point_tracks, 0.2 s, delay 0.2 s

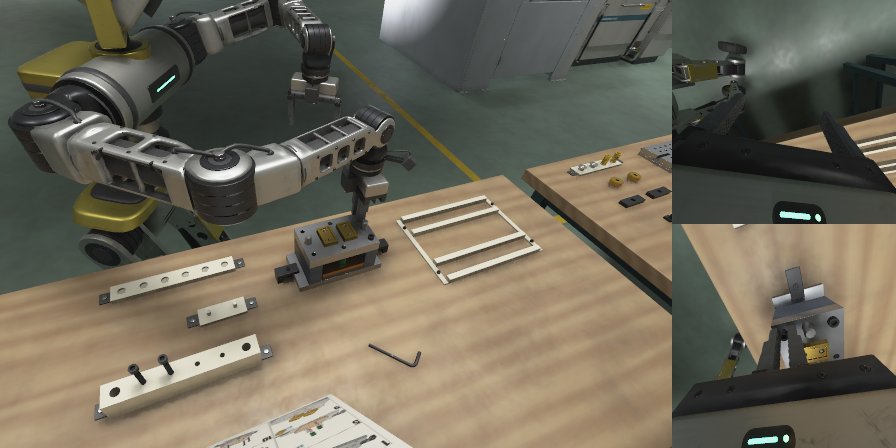R 49 -25 766, -8 71 70, 36 68 -64, 12. L -60 -269 936, -7 71 70, 99 16 -6, 106. Base. Camera 627, 8 -71 -70
0: (365.2, 166.7, 0.682)
1: (354.7, 206.9, 0.776)
2: (360.5, 216.5, 0.756)
10: (314.2, 77.4, 0.852)
11: (336.0, 125.7, 0.932)
12: (289.7, 118.9, 0.940)
base: (0.000, 0.000, 0.000)

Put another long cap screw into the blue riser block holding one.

0: (364.7, 167.5, 0.684)
1: (355.9, 209.2, 0.775)
2: (358.7, 215.5, 0.761)
10: (314.2, 77.4, 0.852)
11: (335.9, 125.7, 0.932)
12: (289.7, 118.8, 0.940)
